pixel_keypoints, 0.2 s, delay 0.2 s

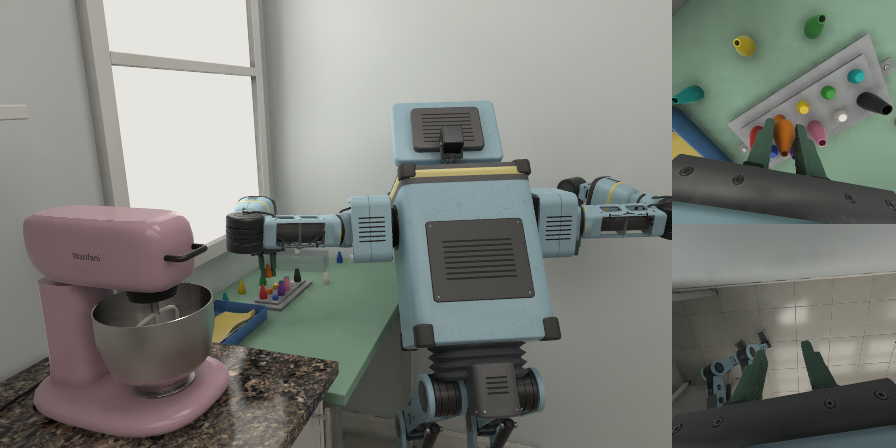R 760 89 1608, 3 97 23, 98 1 -19, 42. L -219 159 1582, 3 97 24, 91 -13 39, 24. Base. Camera 609, -3 -97 -24

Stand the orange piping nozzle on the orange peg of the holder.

R731486500 L429521492436573491426576493 B500500500
